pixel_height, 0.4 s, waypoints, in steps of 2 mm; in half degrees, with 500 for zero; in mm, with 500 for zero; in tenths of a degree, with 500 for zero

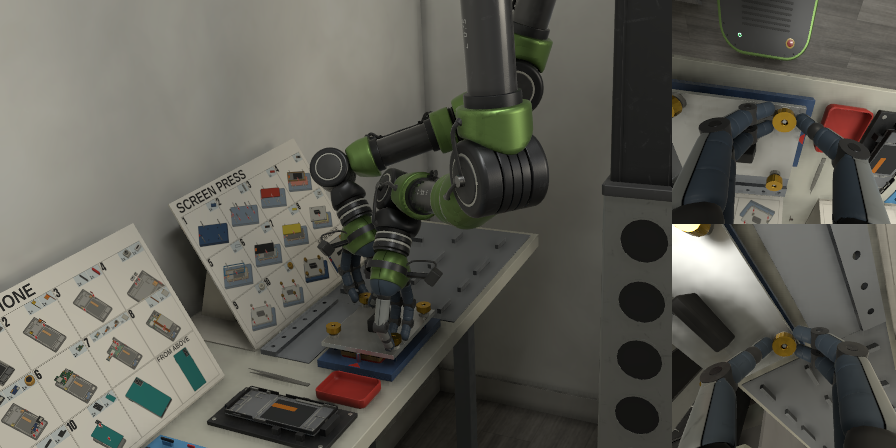R -4 736 1543, 0 100 0, -58 0 82, 21, tips 0 -20 146, 12 18 147, -12 19 146. L 38 735 1380, 0 100 0, -43 0 -90, 22, tips 0 21 146, 12 -19 147, -12 -18 146. Base. Camera 1599, -3 36 93, 100 8 0

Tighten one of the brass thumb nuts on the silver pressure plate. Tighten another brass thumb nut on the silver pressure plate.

R365294432500605500481t500512496i500492498m500493498 L393334432500605499484t500488496i500509498m500507498 B500500500
